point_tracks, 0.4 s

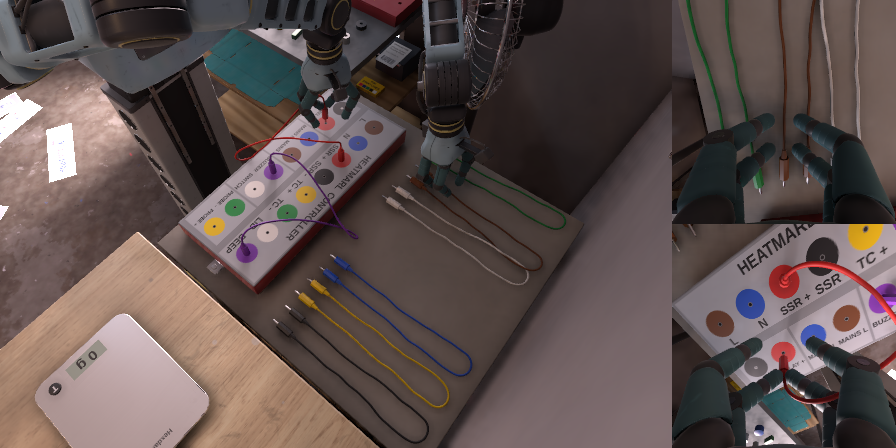R -17 -219 878, 2 50 87, -94 30 -16, 44, tips 19 -30 131, 19 30 131, -19 8 126, -19 -8 126. L 211 -83 870, 18 61 77, -73 61 -31, 18, tips 19 17 131, 19 -17 131, -19 -17 131, -19 17 131. Base. Camera 751, -4 -49 -87
0: (324.1, 59.5, 0.774)
1: (342.0, 105.6, 0.883)
2: (310.8, 114.2, 0.873)
3: (0.019, -0.030, 0.131)
4: (0.019, 0.030, 0.131)
5: (-0.019, 0.008, 0.126)
6: (-0.019, -0.008, 0.126)
10: (445.1, 132.2, 0.777)
11: (437.9, 185.7, 0.864)
12: (451.0, 174.2, 0.876)
13: (0.019, 0.017, 0.131)
14: (0.019, -0.017, 0.131)
15: (-0.019, -0.017, 0.131)
16: (-0.019, 0.017, 0.131)
base: (0.000, 0.000, 0.000)

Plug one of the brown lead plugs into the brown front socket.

0: (323.8, 62.9, 0.780)
1: (342.2, 108.2, 0.889)
2: (311.3, 117.0, 0.879)
5: (-0.019, -0.008, 0.117)
6: (-0.019, 0.008, 0.116)
10: (432.8, 126.5, 0.793)
11: (427.1, 179.7, 0.879)
12: (439.9, 168.4, 0.892)
13: (0.019, 0.018, 0.131)
16: (-0.019, 0.016, 0.131)
